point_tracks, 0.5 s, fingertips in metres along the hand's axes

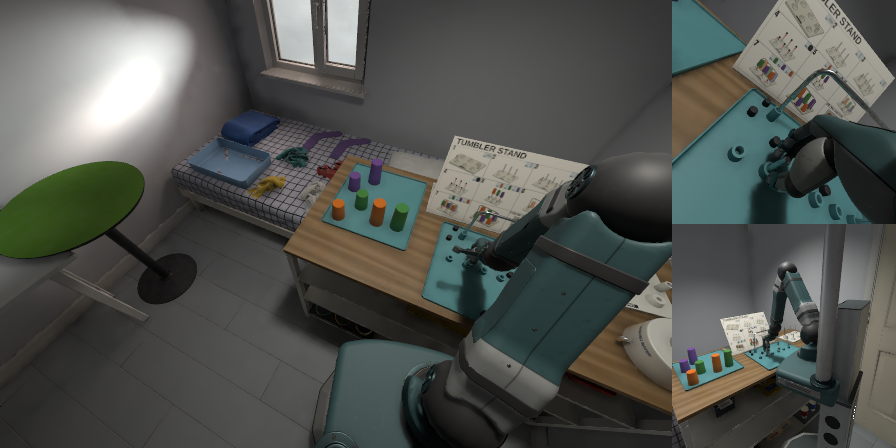R 451 122 815, 0 60 80, 58 -65 49, 20, tips 15 29 124, 24 64 126, 6 65 125. Base. Camera 770, 0 -61 -79
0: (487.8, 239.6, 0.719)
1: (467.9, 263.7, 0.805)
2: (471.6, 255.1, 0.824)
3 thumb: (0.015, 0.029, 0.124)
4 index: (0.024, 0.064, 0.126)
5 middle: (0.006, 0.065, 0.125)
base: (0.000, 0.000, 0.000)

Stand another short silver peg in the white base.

0: (487.7, 239.5, 0.719)
1: (468.7, 261.8, 0.809)
2: (470.9, 256.8, 0.820)
3 thumb: (0.015, 0.037, 0.124)
4 index: (0.024, 0.053, 0.126)
5 middle: (0.006, 0.055, 0.125)
